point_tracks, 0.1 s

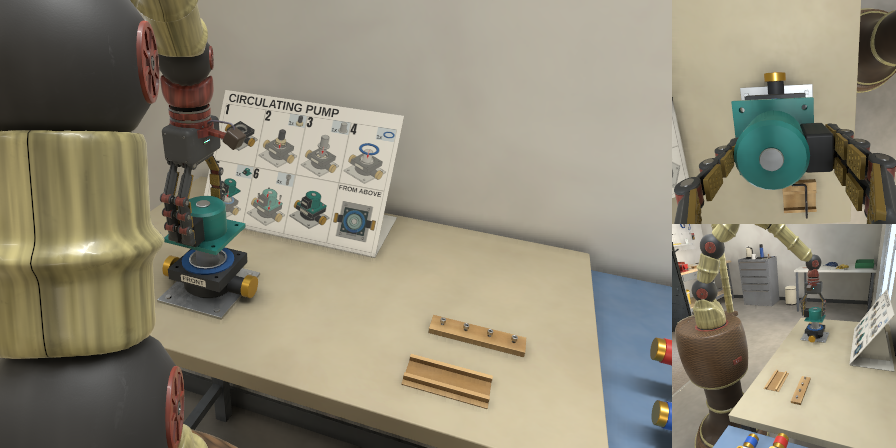R -235 -6 942, -4 87 49, -34 45 -83, 99. Base. Camera 618, 4 -87 -49
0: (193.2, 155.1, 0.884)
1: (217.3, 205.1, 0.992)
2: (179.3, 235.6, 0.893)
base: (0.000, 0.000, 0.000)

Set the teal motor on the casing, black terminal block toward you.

0: (194.2, 161.8, 0.890)
1: (216.8, 211.8, 0.994)
2: (182.1, 240.3, 0.903)
